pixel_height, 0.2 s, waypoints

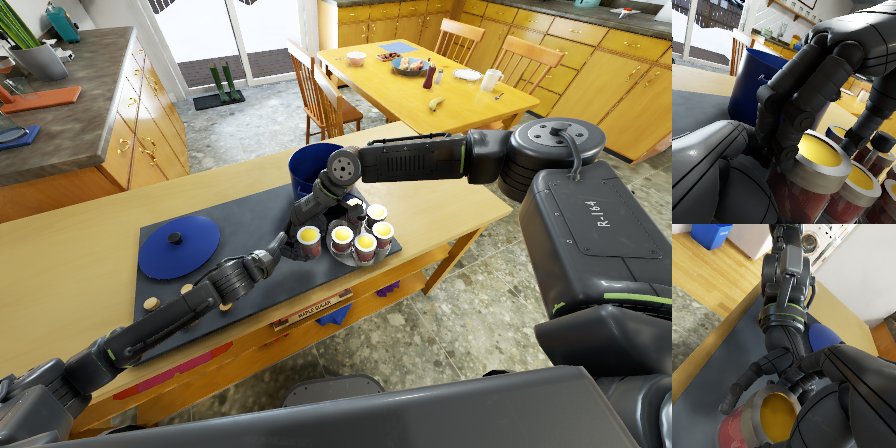R -65 453 322, 0 100 -1, -96 0 -27, 49, tips 13 9 104, 20 70 105, 6 71 105, -9 36 47, -18 35 43. L -69 500 321, 87 45 19, 21 0 -98, 51, tips 12 -7 104, 20 -71 105, 5 -70 106, -8 -34 56, -18 -33 50. Base. Camera 583, 0 79 62, 100 0 0

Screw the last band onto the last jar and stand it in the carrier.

R308234130500535500485t503540488i498480497m499478494r500500500l501499501 L308245084500481500479t502478497i499510499m500511498r500500498l501500498 B500500500
